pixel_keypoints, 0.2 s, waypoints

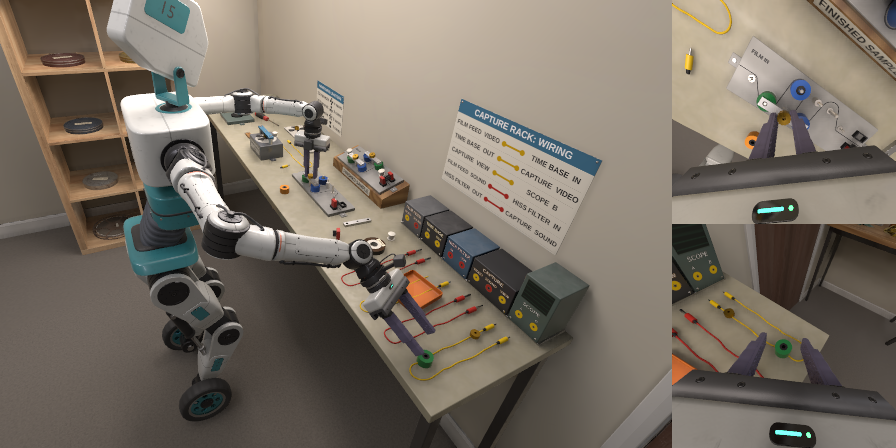R 207 274 941, 62 78 5, -52 46 -72, 64. L -100 -199 1583, -7 82 57, 94 24 -23, 24. Base. Camera 818, 7 -82 -57

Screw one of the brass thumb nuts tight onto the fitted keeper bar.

R555612500592653500579688500 L475383500475426499473423502 B500500500
